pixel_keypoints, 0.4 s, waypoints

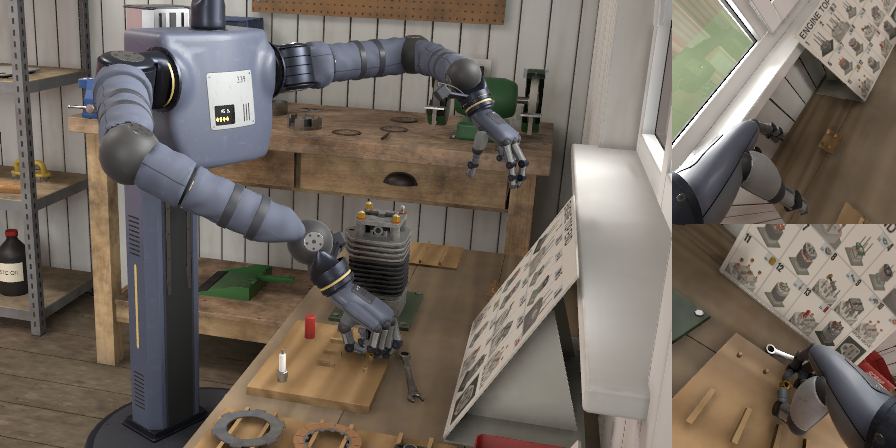R 56 222 1381, -4 96 29, 96 11 -25, 2, tips 18 34 106, 18 58 108, 7 43 68, -10 40 61, -21 41 55. L 325 -99 1744, -5 96 29, -73 -23 64, 94, tips 15 8 124, 24 -101 125, 6 -101 125, -10 -41 66, -21 -39 60. Base. Camera 608, 4 -96 -29

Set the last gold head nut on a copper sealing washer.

R536590499528690498538693499t500501500i500498499m500501499r500501499l500500499 L661342500631420501679437499t500500500i500500500m500501500l500500500 B500500500
